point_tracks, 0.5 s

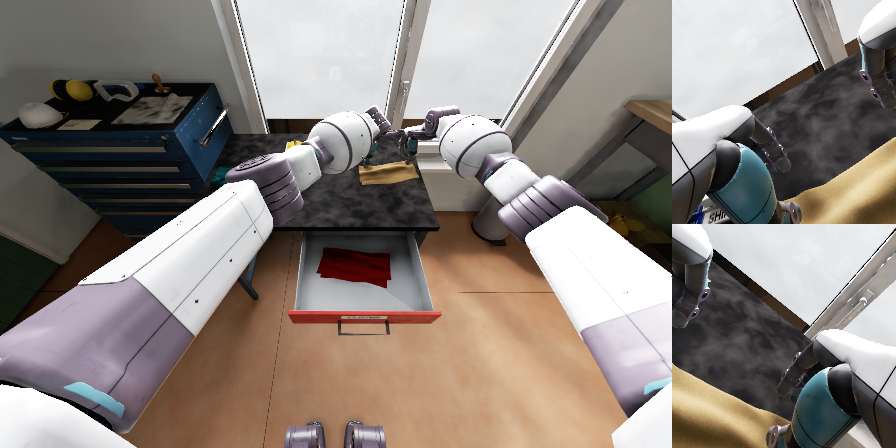R 303 -294 970, 0 59 81, -16 -80 58, 40, tips 22 28 153, 30 88 155, 5 88 154. L 120 -273 949, -1 59 81, 15 80 -58, 41, tips 22 -28 153, 30 -89 154, 6 -88 154. Base. Head 0 52. Camera 1417, 0 -62 -79
0: (412.9, 129.5, 0.873)
1: (407.4, 159.6, 0.952)
2: (402.7, 151.0, 0.987)
3: (0.022, 0.028, 0.153)
4: (0.030, 0.088, 0.155)
5: (0.005, 0.088, 0.154)
10: (366.7, 132.4, 0.852)
11: (365.0, 163.0, 0.931)
12: (361.8, 154.0, 0.966)
13: (0.022, -0.028, 0.153)
14: (0.030, -0.089, 0.154)
15: (0.006, -0.088, 0.154)
base: (0.000, 0.000, 0.000)
head: (0.000, 0.907)

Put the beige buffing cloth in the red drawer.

0: (411.7, 130.5, 0.883)
1: (406.4, 160.1, 0.962)
2: (401.8, 151.6, 0.997)
10: (366.1, 133.6, 0.862)
11: (364.4, 163.8, 0.941)
12: (361.2, 154.8, 0.976)
